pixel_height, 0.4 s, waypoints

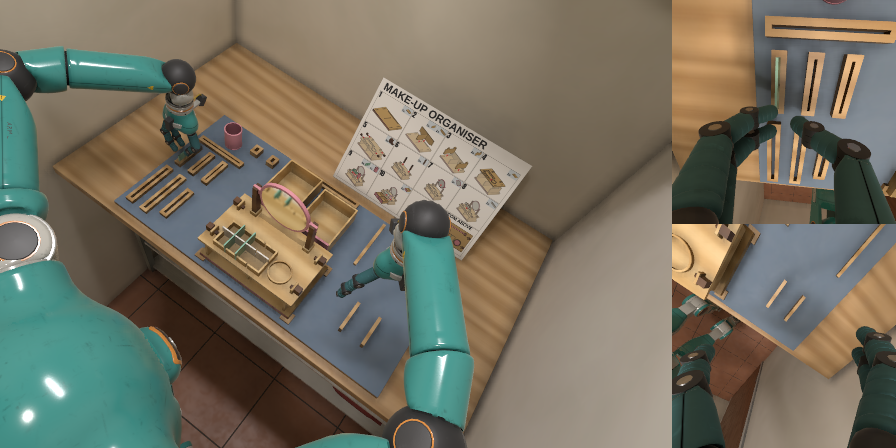R 229 775 351, 1 100 -2, 99 0 12, 126, tips 0 -81 142, 12 80 143, -12 79 144. L -226 937 775, -7 100 3, 83 7 -56, 13, tips 0 15 145, 12 -14 146, -12 -15 147. Base. Camera 1020, 15 84 53, 98 -17 0

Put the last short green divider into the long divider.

R383290245t500500500m500501500 L180146069501500500501t500501500i500500500m500500500 B500500500
